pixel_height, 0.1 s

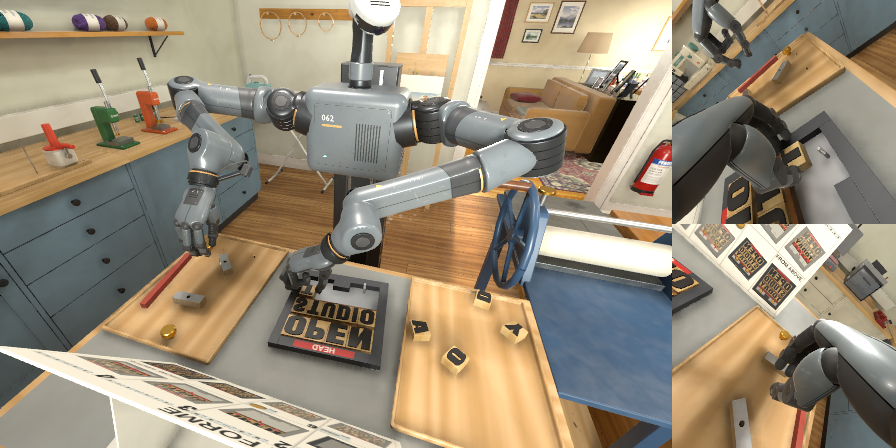R -285 426 547, 0 100 0, -21 0 -98, 18, tips 17 30 123, 25 64 125, 6 64 125, -13 40 67. L -56 499 499, -5 100 1, 98 5 -19, 37, tips 17 -20 123, 26 -74 125, 6 -73 124, -14 -43 56. Base. Camera 538, 1 55 84, 100 -2 0

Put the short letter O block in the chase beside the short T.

R207245113t500500500i500500500m500500499r500500500 L308279062500502500501t500500500i500499500m500500500r500501503
